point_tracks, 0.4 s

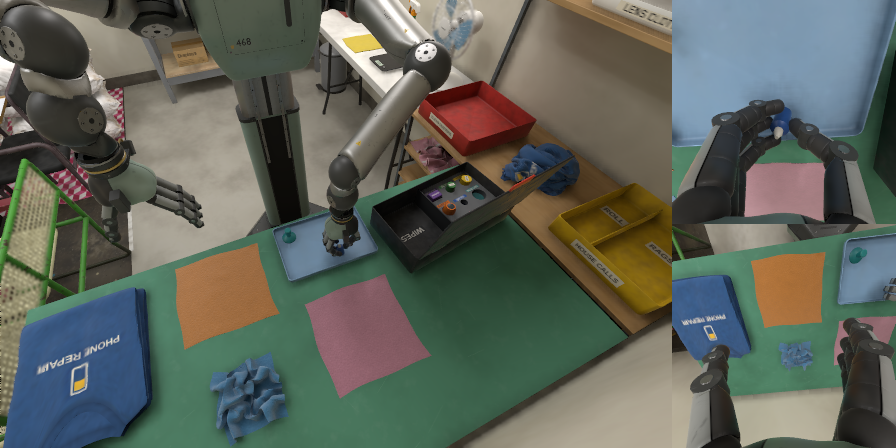R -342 -1 576, 0 59 81, 93 -29 21, 126, tips 0 -75 145, 23 74 147, 0 74 147, -23 74 147. L 15 66 914, 0 59 81, 97 -18 13, 16, tips 0 14 143, 23 -9 144, 0 -20 148, -23 -9 144. Base. Camera 820, 0 -59 -81
0: (118.9, 177.7, 0.480)
1: (113.5, 234.0, 0.561)
2: (194.9, 211.9, 0.592)
3: (0.000, -0.075, 0.145)
4: (0.023, 0.074, 0.147)
5: (0.000, 0.074, 0.147)
6: (-0.023, 0.074, 0.147)
10: (340.8, 221.3, 0.817)
11: (346.0, 243.7, 0.917)
12: (334.2, 246.0, 0.912)
13: (0.000, 0.014, 0.143)
14: (0.023, -0.009, 0.144)
15: (0.000, -0.020, 0.148)
16: (-0.023, -0.009, 0.144)
base: (0.000, 0.000, 0.000)

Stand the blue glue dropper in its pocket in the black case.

0: (119.0, 177.7, 0.480)
1: (113.6, 233.9, 0.561)
2: (195.0, 211.9, 0.592)
10: (341.7, 212.3, 0.787)
11: (344.6, 237.0, 0.886)
12: (337.3, 238.4, 0.883)
13: (0.000, 0.012, 0.143)
14: (0.023, -0.010, 0.145)
15: (0.000, -0.010, 0.145)
16: (-0.023, -0.011, 0.145)
